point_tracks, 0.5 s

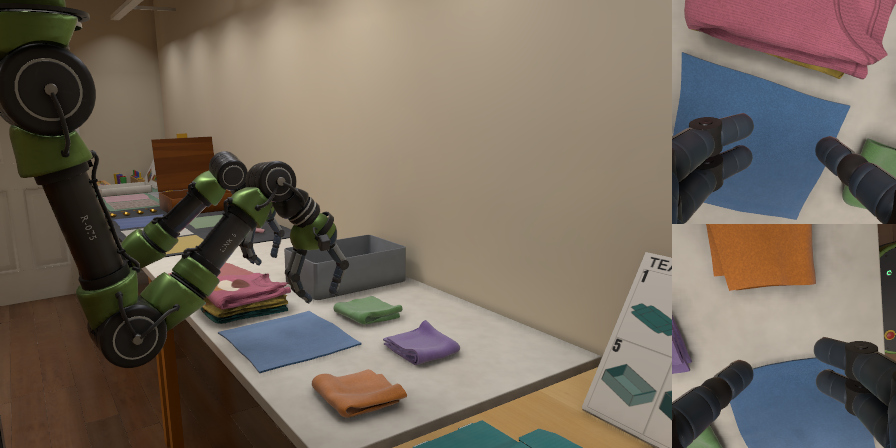R -32 128 1083, 9 97 24, -92 17 -35, 39, tips 0 -29 146, 12 27 147, -12 28 147. L -177 77 1384, 9 97 24, 71 -23 66, 40, tips 0 29 145, 12 -28 147, -12 -28 147. Base. Camera 538, -3 -98 -21
0: (312.3, 229.2, 1.054)
1: (332.5, 285.7, 1.094)
2: (304.0, 292.2, 1.073)
3: (0.000, -0.029, 0.146)
4: (0.012, 0.027, 0.147)
5: (-0.012, 0.028, 0.147)
10: (257.5, 206.8, 1.355)
11: (272.8, 250.7, 1.404)
12: (253.6, 257.2, 1.364)
13: (0.000, 0.029, 0.145)
14: (0.012, -0.028, 0.147)
15: (-0.012, -0.028, 0.147)
base: (0.000, 0.000, 0.000)

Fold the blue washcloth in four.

0: (312.1, 229.2, 1.054)
1: (332.3, 285.7, 1.093)
2: (303.9, 292.2, 1.073)
3: (0.000, -0.028, 0.146)
4: (0.012, 0.028, 0.147)
10: (260.9, 208.2, 1.335)
11: (276.3, 252.8, 1.384)
12: (256.9, 259.4, 1.344)
base: (-0.001, 0.020, 0.000)
